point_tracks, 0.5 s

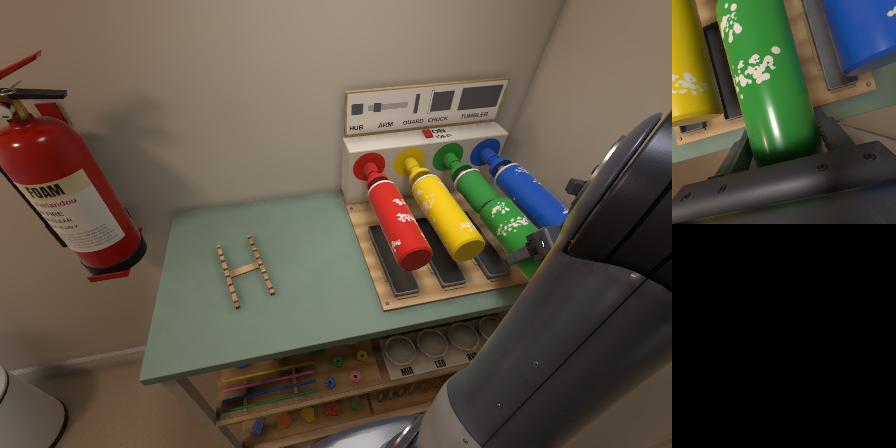R 390 64 651, -10 38 92, 98 -13 16, 72. Base. Head -12 44. Camera 637, 0 -72 -69
0: (577.0, 234.3, 0.541)
1: (509.4, 258.5, 0.644)
2: (550.2, 251.7, 0.659)
base: (0.000, 0.000, 0.000)
head: (-0.210, 0.768)

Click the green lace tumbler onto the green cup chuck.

0: (573.0, 235.6, 0.553)
1: (510.4, 259.2, 0.658)
2: (546.3, 252.3, 0.670)
